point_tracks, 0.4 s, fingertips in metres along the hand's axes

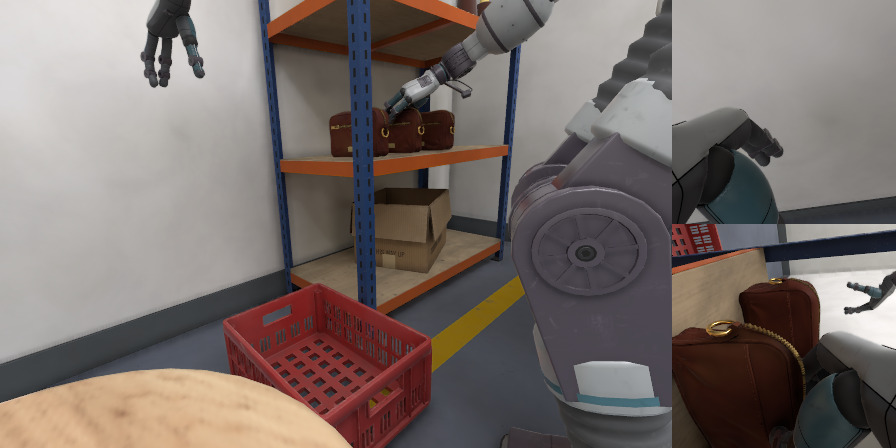R 202 -365 1087, -48 47 74, -76 21 -62, 17, tips 22 42 149, 30 80 153, 6 79 152. L -365 -344 735, 5 97 25, 87 8 -48, 119, tips 21 13 152, 30 -130 154, 6 -130 154. Camera 578, -5 -97 -25
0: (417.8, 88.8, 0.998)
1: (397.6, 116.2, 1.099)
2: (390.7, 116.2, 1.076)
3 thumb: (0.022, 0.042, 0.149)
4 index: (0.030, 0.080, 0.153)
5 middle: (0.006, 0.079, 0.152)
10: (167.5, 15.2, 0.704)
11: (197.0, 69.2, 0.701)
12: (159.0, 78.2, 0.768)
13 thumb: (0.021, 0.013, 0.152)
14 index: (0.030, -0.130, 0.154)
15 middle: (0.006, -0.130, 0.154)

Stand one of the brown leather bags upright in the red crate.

0: (420.2, 84.1, 0.989)
1: (397.3, 112.1, 1.082)
2: (393.6, 111.9, 1.069)
3 thumb: (0.023, 0.052, 0.148)
4 index: (0.029, 0.064, 0.150)
5 middle: (0.006, 0.070, 0.151)
10: (167.4, 15.0, 0.704)
11: (197.0, 69.1, 0.701)
12: (158.9, 78.0, 0.768)
